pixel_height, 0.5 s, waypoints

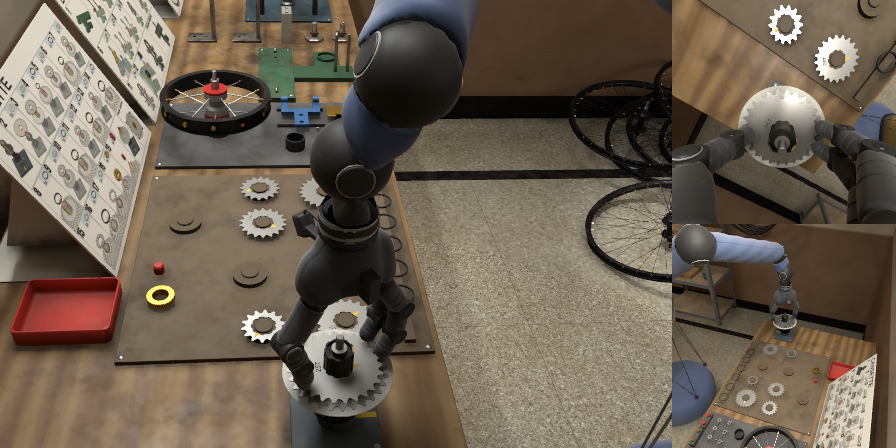R 33 611 540, 1 100 1, 83 -1 56, 77, tips 0 -50 176, 15 50 178, -15 49 178. Base. Camera 728, 3 62 79, 100 -4 0

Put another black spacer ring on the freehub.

R350304176500511501478t500511487i500488487m500488486 B500500500
